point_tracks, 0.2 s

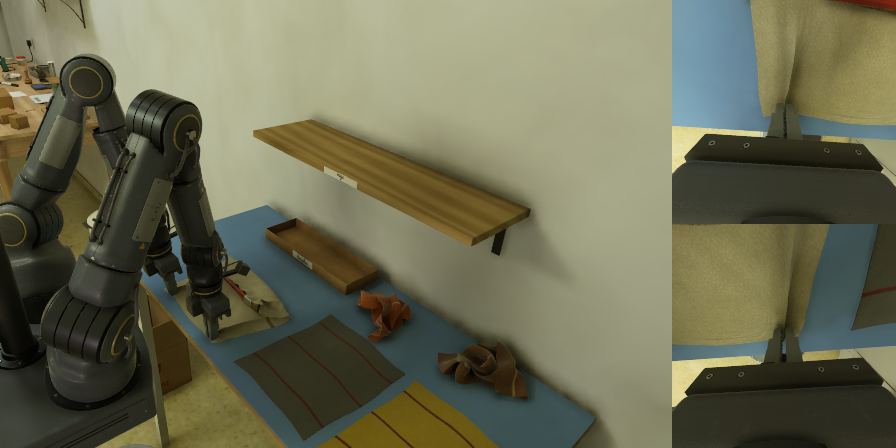R -282 247 1124, -4 87 50, 66 39 -64, 5. L -416 165 1256, 8 81 58, 66 39 -64, 2. Base. Camera 784, 6 -88 -48
0: (206.2, 289.3, 1.064)
1: (208.4, 328.6, 1.132)
2: (213.9, 334.5, 1.116)
10: (158.1, 251.2, 1.187)
11: (173.5, 290.1, 1.249)
12: (169.6, 286.0, 1.263)
base: (0.000, 0.000, 0.000)

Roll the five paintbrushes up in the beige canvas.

0: (206.2, 291.0, 1.066)
1: (208.3, 329.8, 1.135)
2: (214.1, 336.2, 1.117)
10: (158.9, 252.3, 1.190)
11: (174.0, 290.9, 1.253)
12: (170.6, 287.1, 1.266)
